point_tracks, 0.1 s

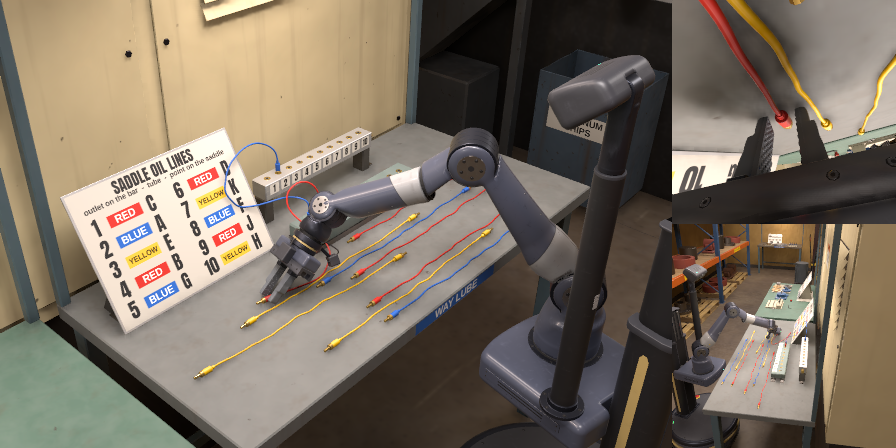R -143 152 1726, -57 82 3, 59 43 -69, 24. Base. Camera 1937, 0 -84 -54
0: (300.6, 247.7, 1.722)
1: (263.9, 288.0, 1.741)
2: (274.8, 298.0, 1.710)
base: (0.000, 0.000, 0.000)

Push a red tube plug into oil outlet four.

0: (300.5, 248.5, 1.723)
1: (266.8, 291.4, 1.733)
2: (271.8, 296.0, 1.720)
